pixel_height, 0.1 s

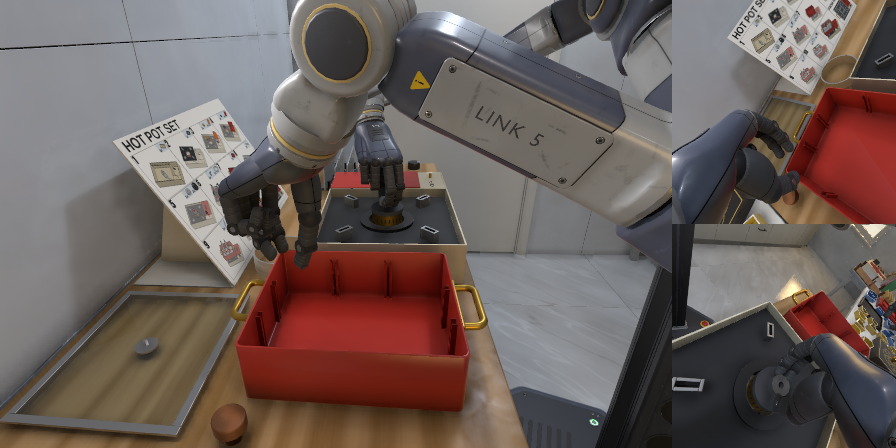R 81 286 704, 0 100 1, 23 1 -97, 20, tips 13 30 124, 24 66 125, 7 65 125, -10 40 63, -21 39 57. L -62 207 372, 0 100 0, 75 0 -66, 24, tips 15 -27 124, 24 -66 125, 7 -66 125, -10 -40 66, -21 -39 60. Base. Camera 399, -2 43 90, 100 5 0

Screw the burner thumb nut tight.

R385196113500552501485t504511497i499494499m499493498r500500497l500501498 L286249192500500500501t500500500i500501500m500500500r500500500l500500500 B500500500
